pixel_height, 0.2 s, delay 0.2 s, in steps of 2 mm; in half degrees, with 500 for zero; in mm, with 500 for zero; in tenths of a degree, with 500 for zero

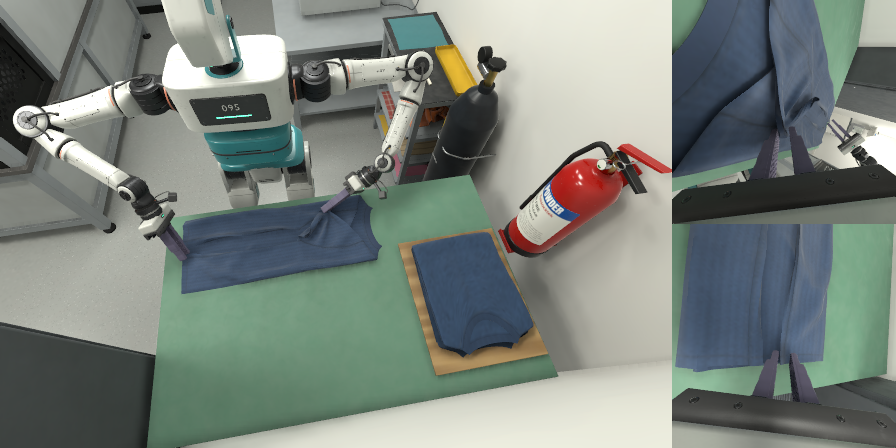R -533 994 420, 29 85 -44, 8 -48 -87, 20. L -51 991 592, -76 56 -32, -32 -76 -56, 20. Base. Camera 1823, -2 88 47, 100 2 0

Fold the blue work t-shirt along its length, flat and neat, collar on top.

R181251416505499501500 L328205418 B500500500
